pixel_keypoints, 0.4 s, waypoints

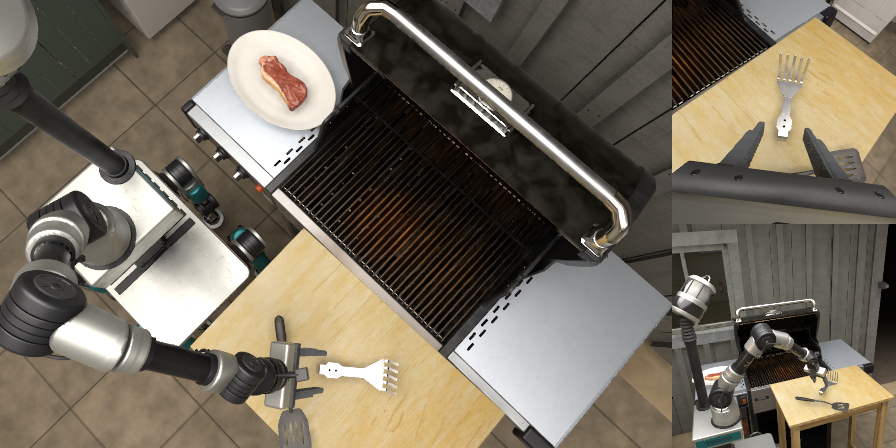R -41 343 1107, 49 22 84, -9 98 -20, 72. Camera 1248, 1 -20 -98

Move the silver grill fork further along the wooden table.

R470717567497689560494741562
